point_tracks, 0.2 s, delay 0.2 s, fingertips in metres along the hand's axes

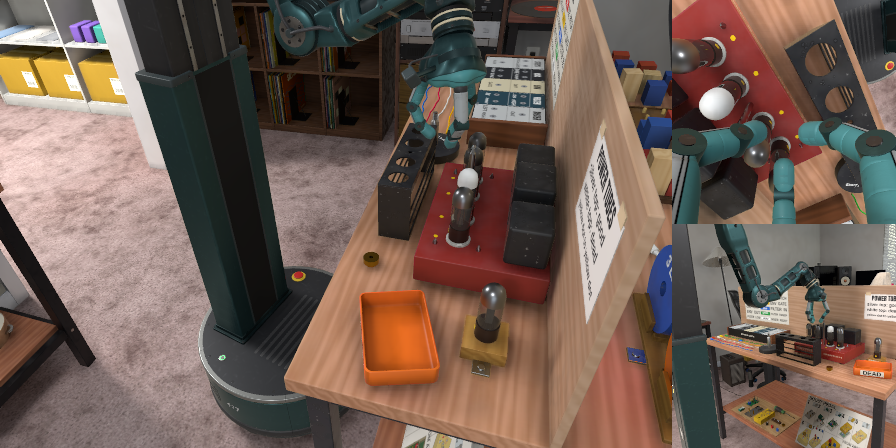R 180 -150 781, 4 78 62, -17 -61 78, 31, tips 0 -25 150, 20 11 149, -20 12 149. Camera 558, -6 -79 -61
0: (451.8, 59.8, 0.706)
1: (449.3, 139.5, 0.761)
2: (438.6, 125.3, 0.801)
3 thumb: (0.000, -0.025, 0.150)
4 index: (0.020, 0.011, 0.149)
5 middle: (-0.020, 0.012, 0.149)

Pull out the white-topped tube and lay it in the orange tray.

0: (474.8, 57.1, 0.655)
1: (472.9, 144.6, 0.705)
2: (457.2, 126.5, 0.753)
3 thumb: (0.000, -0.030, 0.152)
4 index: (0.025, 0.015, 0.152)
5 middle: (-0.025, 0.014, 0.152)
